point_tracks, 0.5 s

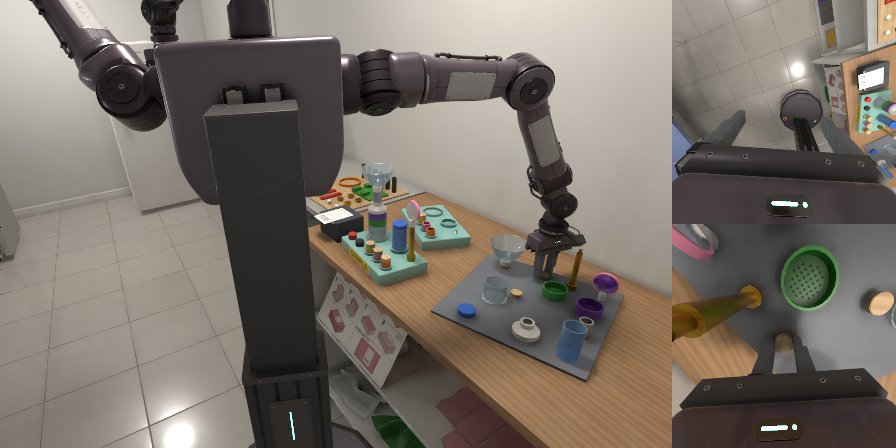R 568 132 1106, 4 90 44, -95 16 -25, 26. L -444 -359 1124, 5 90 44, 99 -10 9, 110. Base. Camera 662, -5 -90 -44
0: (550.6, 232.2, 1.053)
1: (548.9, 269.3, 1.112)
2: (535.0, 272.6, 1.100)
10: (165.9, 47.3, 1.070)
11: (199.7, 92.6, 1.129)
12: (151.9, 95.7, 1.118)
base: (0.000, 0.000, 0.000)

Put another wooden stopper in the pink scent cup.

0: (553.2, 217.3, 1.035)
1: (547.4, 256.6, 1.091)
2: (541.2, 258.0, 1.086)
10: (165.9, 47.3, 1.070)
11: (199.7, 92.5, 1.129)
12: (151.8, 95.7, 1.118)
